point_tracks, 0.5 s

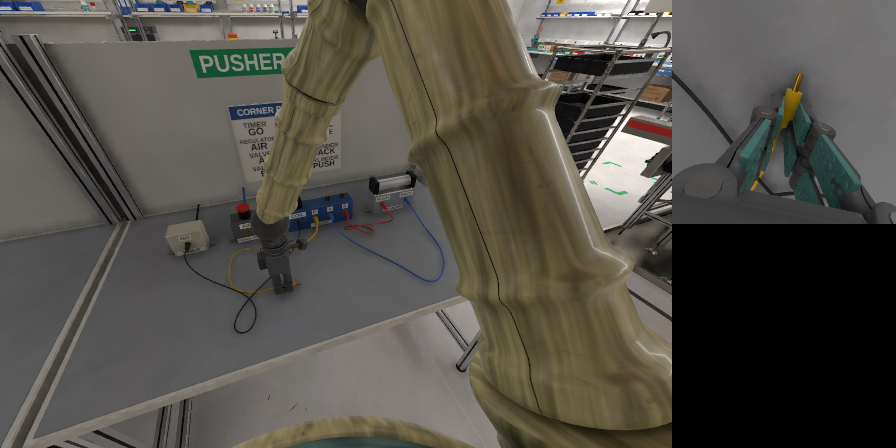R -150 174 724, 0 78 63, 27 61 -75, 12. Base. Camera 1428, 0 -78 -63
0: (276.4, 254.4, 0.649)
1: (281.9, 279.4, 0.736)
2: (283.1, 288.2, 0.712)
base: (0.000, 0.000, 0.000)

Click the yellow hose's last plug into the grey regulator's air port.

0: (272.7, 239.9, 0.607)
1: (272.6, 262.0, 0.704)
2: (275.7, 267.7, 0.695)
